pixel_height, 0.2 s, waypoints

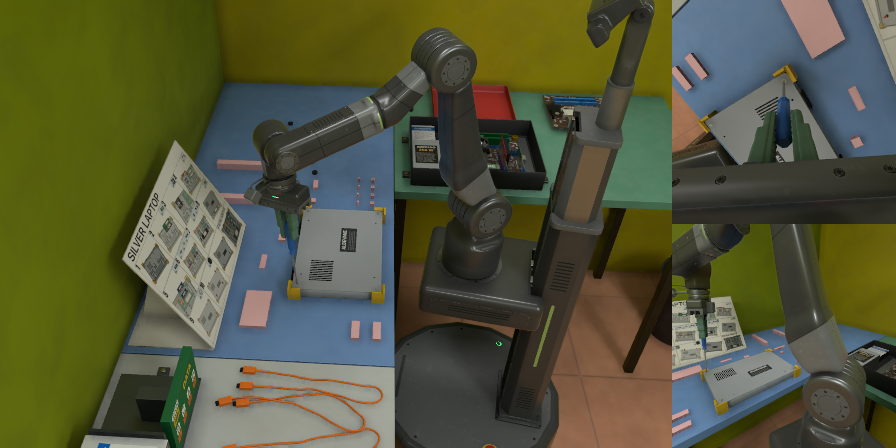R -100 979 1125, 10 99 -11, -85 14 50, 13. Base. Camera 1151, 0 65 76, 100 0 0

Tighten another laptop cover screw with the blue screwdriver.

R288231175501508500491 B500500500
